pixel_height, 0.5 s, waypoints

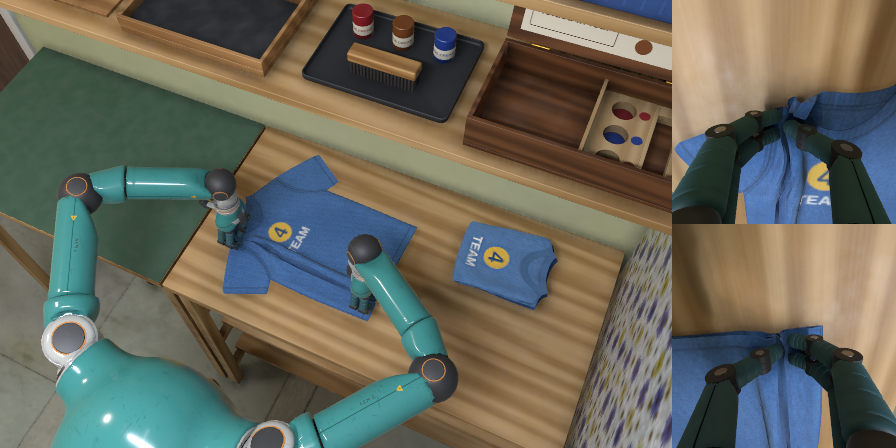R -25 1489 681, 0 100 -1, -48 -1 -88, 4, tips 0 -9 142, 12 11 145, -12 12 145. L -347 1489 863, -2 100 -2, 48 2 88, 2, tips 0 8 142, 12 -11 144, -12 -11 145. Base. Camera 1506, -6 86 51, 100 7 0

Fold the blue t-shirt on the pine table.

R366299015500500500506t500497503i500501501m500501502 L237237015500500500507t500504503i500499502m500499501 B500500500
